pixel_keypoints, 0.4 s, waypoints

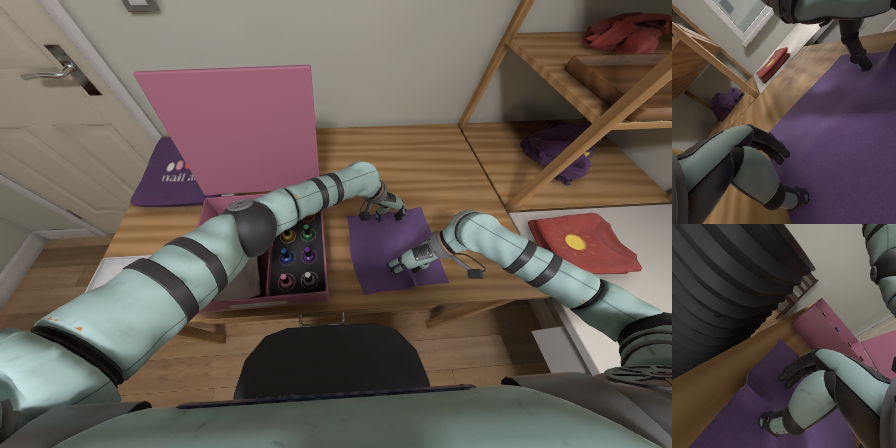R 182 125 594, -3 53 85, -99 9 -9, 43, tips 13 11 104, 17 67 105, 3 67 105. L 159 -18 682, 2 52 85, -99 12 -5, 42, tips 13 -12 105, 18 -67 105, 3 -67 105. Base. Head -3 52. Camera 590, 0 -52 -85

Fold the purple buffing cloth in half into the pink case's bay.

R582543514578569511555573512t500501500i500500500m500500500 L558455512539495511562490511t500500500i500500500 B500499500 E499500
